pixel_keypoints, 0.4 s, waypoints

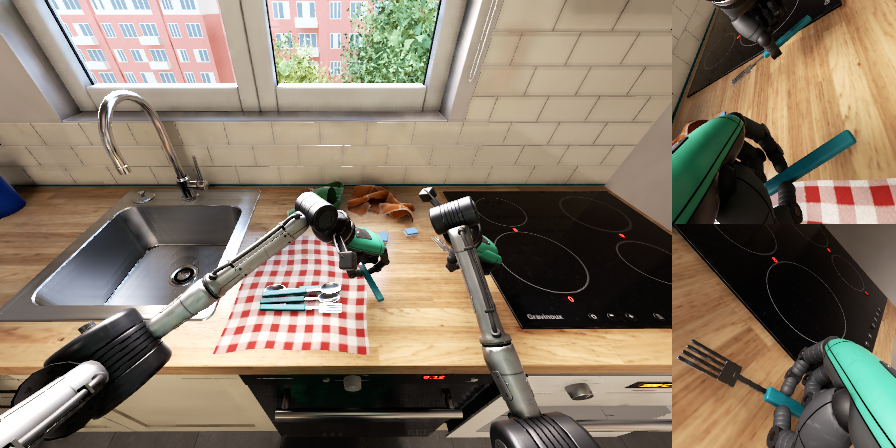R 293 105 593, -2 75 66, 96 -17 22, 3, tips 17 34 106, 19 58 108, 7 45 63, -10 42 56, -22 42 51. L 66 113 575, -1 76 65, -94 22 -28, 3, tips 18 -33 106, 19 -58 108, 7 -45 62, -10 -43 56, -22 -42 51. Base. Head 0 39. Camera 661, 0 -76 -65

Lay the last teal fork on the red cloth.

R644511479621569481626566483t501506497i501492496m500499500r500500500l501499501 L519516480512578480519573482t501493497i501508496m500500500r500500500l500500500 E501500
